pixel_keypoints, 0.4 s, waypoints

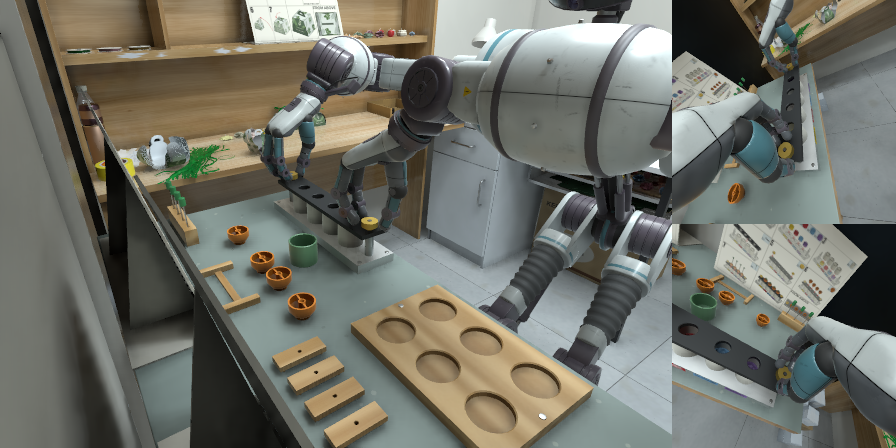R -99 -120 949, 1 90 44, -86 23 -46, 17, tips 18 38 153, 34 74 154, 8 78 154. L 60 -14 724, 1 89 45, 81 26 -53, 34, tips 21 -30 153, 35 -84 155, 8 -85 154. Camera 408, -2 -89 -45

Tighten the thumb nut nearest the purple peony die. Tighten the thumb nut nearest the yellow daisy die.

R452339501459418497450421505t516530489i497488496m500487494 L536387502550487520516487483t500500500i499498500m501498500
